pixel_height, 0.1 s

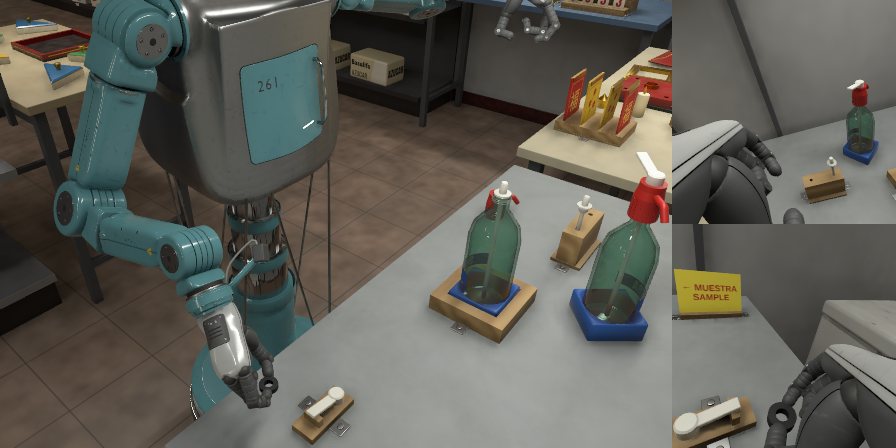R -95 624 516, 48 88 2, 3 0 -100, 11, tips 17 27 106, 18 64 108, 6 44 67. L 364 315 1103, -18 91 -38, -90 0 44, 24, tips 16 -20 106, 17 -74 107, 6 -44 75. Base. Camera 690, 0 56 83, 100 1 0

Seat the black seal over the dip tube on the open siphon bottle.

R305370092500494500498t499501500i500497499m500500500 L521043375t501500500i500499500m500500500 B500500500
